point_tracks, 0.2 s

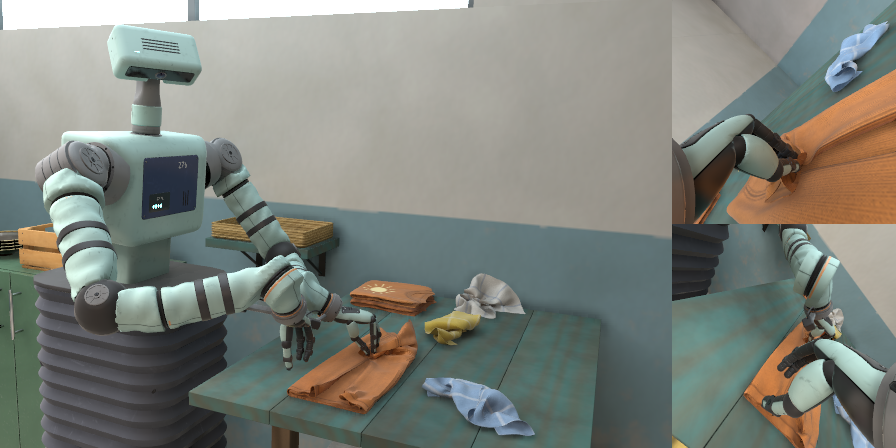R -77 258 1193, -3 99 16, 41 -14 90, 37, tips 13 15 104, 18 64 105, 3 64 105. L 79 275 1378, 34 92 18, -93 36 -4, 0, tips 13 -30 105, 18 -41 105, 4 -41 106. Base. Camera 1324, 3 -99 -16
0: (295.6, 297.6, 1.174)
1: (287.5, 363.5, 1.167)
2: (301.5, 353.6, 1.219)
3: (0.013, 0.015, 0.104)
4: (0.018, 0.064, 0.105)
5: (0.003, 0.064, 0.105)
10: (352.2, 298.9, 1.356)
11: (366.5, 349.4, 1.378)
12: (374.9, 346.1, 1.379)
13: (0.013, -0.030, 0.105)
14: (0.018, -0.041, 0.105)
15: (0.004, -0.041, 0.106)
base: (0.000, 0.000, 0.000)

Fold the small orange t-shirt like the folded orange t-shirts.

0: (295.6, 297.6, 1.174)
1: (287.5, 363.5, 1.167)
2: (301.4, 353.6, 1.219)
3: (0.013, 0.014, 0.104)
10: (355.7, 296.1, 1.356)
11: (368.9, 347.0, 1.377)
12: (377.4, 343.8, 1.378)
13: (0.019, -0.070, 0.081)
14: (0.014, -0.014, 0.088)
15: (0.005, -0.025, 0.096)
